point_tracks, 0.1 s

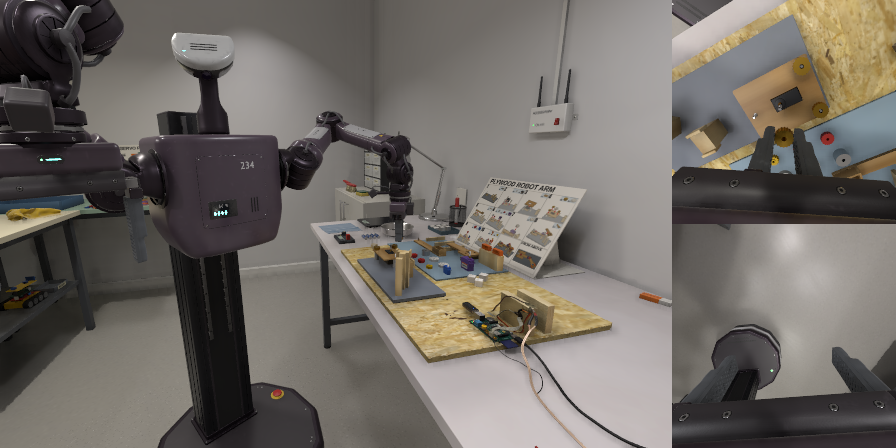R -272 41 340, 3 97 23, -73 18 -66, 110. L 207 42 1077, 4 97 24, 32 -24 92, 21. Base. Camera 410, -3 -97 -23
0: (45.3, 143.8, 0.312)
1: (142.5, 248.8, 0.382)
2: (-18.3, 281.5, 0.297)
10: (398.6, 199.6, 1.048)
11: (399.1, 234.1, 1.095)
12: (397.3, 237.5, 1.058)
base: (0.000, 0.000, 0.000)

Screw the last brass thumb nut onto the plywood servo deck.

0: (45.2, 143.9, 0.311)
1: (142.6, 248.9, 0.382)
2: (-18.2, 281.9, 0.297)
10: (395.8, 206.9, 1.024)
11: (395.0, 242.8, 1.061)
12: (395.7, 244.7, 1.042)
